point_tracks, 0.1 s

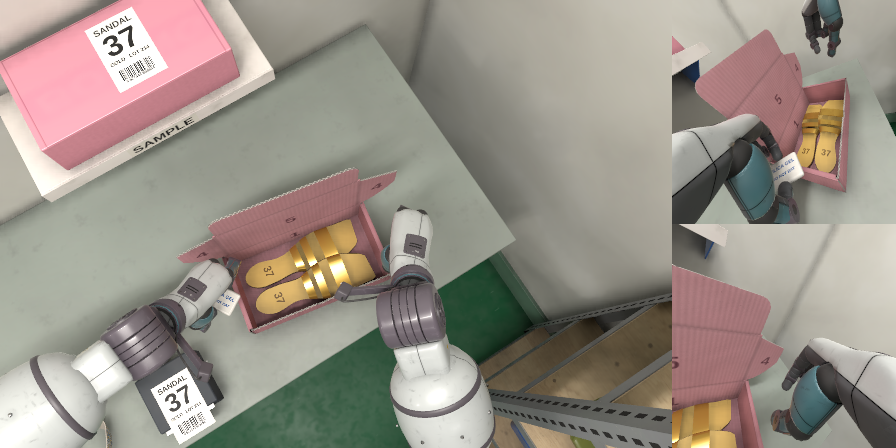R 106 27 1078, -7 7 100, 31 -95 9, 20, tips 21 30 153, 22 86 154, 8 54 93. L -215 135 1107, -1 26 97, -43 87 -23, 23, tips 25 -28 133, 26 -87 136, 9 -56 81. Base. Camera 1245, 0 -24 -97
0: (407.0, 235.3, 0.958)
1: (390.9, 249.1, 1.076)
2: (397.8, 227.7, 1.079)
3: (0.021, 0.030, 0.153)
4: (0.022, 0.086, 0.154)
5: (0.008, 0.054, 0.093)
10: (204.8, 286.5, 0.991)
11: (212.3, 307.1, 1.102)
12: (223.5, 286.1, 1.112)
13: (0.025, -0.028, 0.133)
14: (0.026, -0.087, 0.136)
15: (0.009, -0.056, 0.081)
base: (0.000, 0.000, 0.000)

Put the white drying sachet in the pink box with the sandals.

0: (407.1, 235.2, 0.958)
1: (391.0, 249.1, 1.076)
2: (397.8, 227.6, 1.080)
3: (0.022, 0.030, 0.153)
10: (234.8, 277.3, 0.996)
11: (241.7, 294.9, 1.109)
12: (246.9, 280.6, 1.115)
13: (0.025, -0.032, 0.133)
14: (0.026, -0.084, 0.135)
15: (0.009, -0.055, 0.081)
